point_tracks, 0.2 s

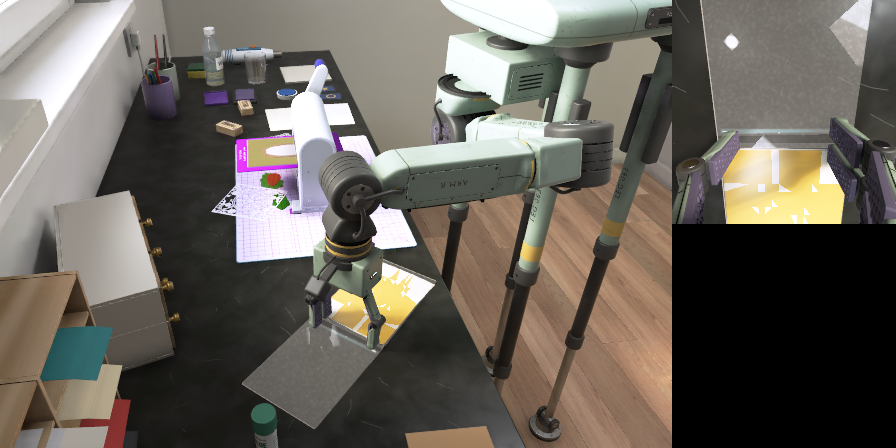R 15 154 827, -1 83 56, -82 -33 46, 82. Camera 1507, 0 -83 -56
0: (346.9, 262.5, 0.759)
1: (374.1, 339.2, 0.803)
2: (317.9, 311.3, 0.850)

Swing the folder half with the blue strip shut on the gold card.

0: (358.5, 266.0, 0.757)
1: (388.7, 337.6, 0.809)
2: (325.4, 319.2, 0.841)
